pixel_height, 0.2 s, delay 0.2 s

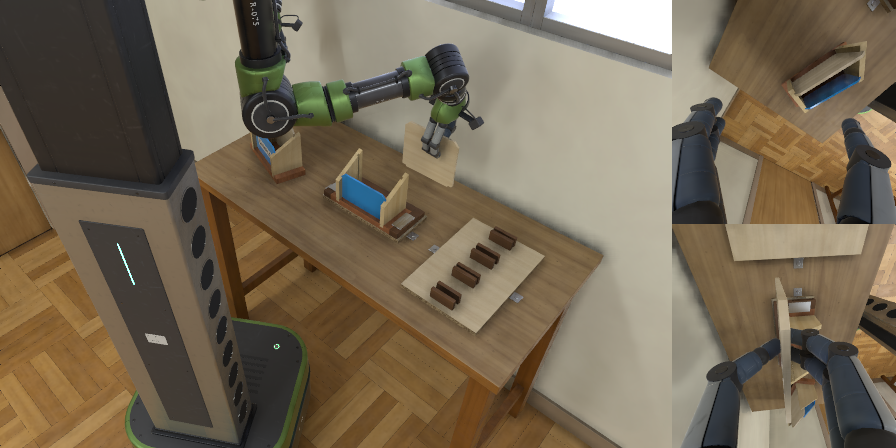R 217 732 1017, -14 99 3, -65 -7 -76, 0, tips 0 -10 143, 12 8 144, -12 6 146. L -180 714 1394, 0 100 0, -19 0 -98, 126, tips 0 75 145, 12 -74 147, -12 -74 147. Base. Camera 968, -1 69 73, 100 1 0

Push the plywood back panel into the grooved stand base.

R394136232500500501500t500518491i500486493m500482490 L273064254500500500500 B500500500
